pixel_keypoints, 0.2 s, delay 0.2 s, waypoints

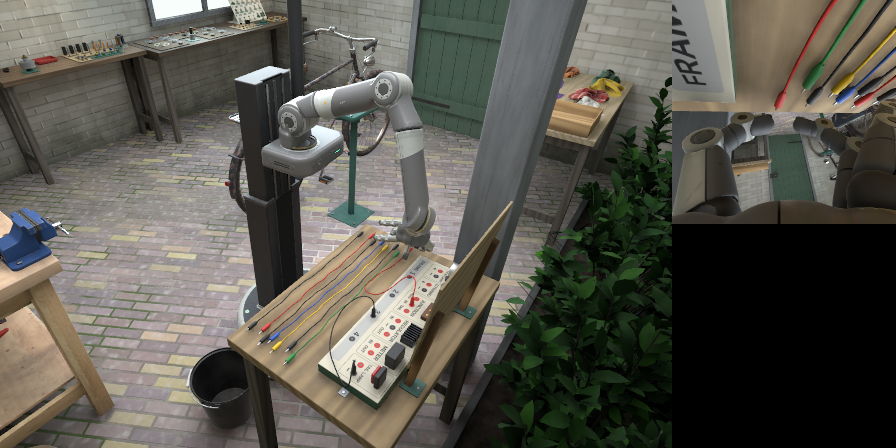R 273 72 1596, 7 33 94, -91 -37 19, 23, tips 0 -25 158, 30 122 159, 0 22 160, -30 125 157. Base. Camera 1039, 1 -81 -59

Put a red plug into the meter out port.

R576516504579535503565526504t500500500i500504496m500500500r500500500 B500500500
